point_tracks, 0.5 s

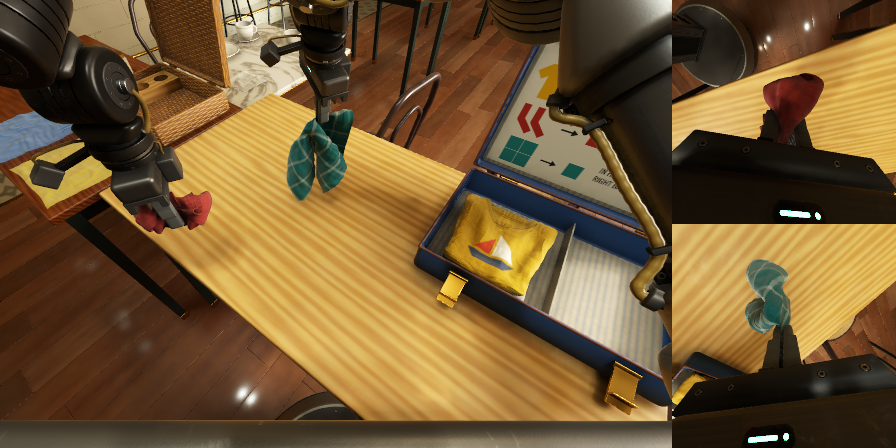R -28 -220 575, -6 42 91, -40 -84 36, 2. L -258 -13 458, 0 61 79, -38 -73 57, 13. Base. Head 0 52. Camera 556, 0 -61 -79
0: (322.3, 57.0, 0.466)
1: (323.2, 117.2, 0.571)
2: (319.0, 109.5, 0.579)
10: (131.0, 154.8, 0.363)
11: (172.7, 207.6, 0.468)
12: (173.8, 222.4, 0.449)
base: (0.000, 0.000, 0.000)
head: (0.001, 0.909)

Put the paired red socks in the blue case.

0: (334.7, 85.3, 0.446)
1: (337.5, 145.9, 0.545)
2: (332.9, 139.1, 0.554)
10: (130.9, 154.7, 0.363)
11: (172.6, 209.0, 0.466)
12: (173.6, 220.8, 0.451)
